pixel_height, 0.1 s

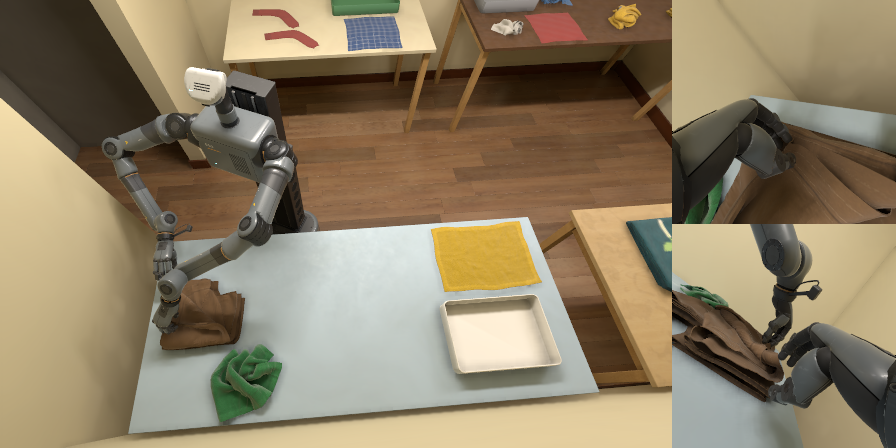R -678 1257 438, 6 76 -65, 8 -65 -76, 41, tips 17 18 123, 26 76 124, 6 76 125, -15 76 121. L -634 1260 252, -1 100 -1, 50 1 87, 16, tips 17 -31 123, 25 -64 124, 6 -64 124, -14 -61 121. Base. Camera 1329, 0 88 47, 100 0 0

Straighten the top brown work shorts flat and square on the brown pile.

R171272072500500500501t500500500i500500500m500500500r500500500 L171318069500500500496t500499501i500503500m500504500r500505500 B500500500
